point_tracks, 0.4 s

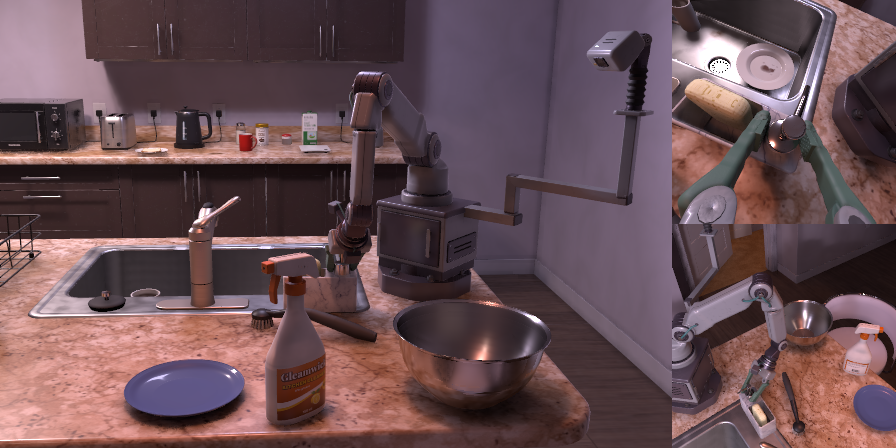R 13 88 1535, -16 50 85, 98 -4 21, 35. Camera 574, 1 -97 -25
0: (350.1, 236.4, 1.432)
1: (328.9, 262.9, 1.529)
2: (352.5, 261.5, 1.540)

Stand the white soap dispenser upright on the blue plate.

0: (348.4, 209.5, 1.400)
1: (324.6, 238.6, 1.493)
2: (343.8, 236.8, 1.507)
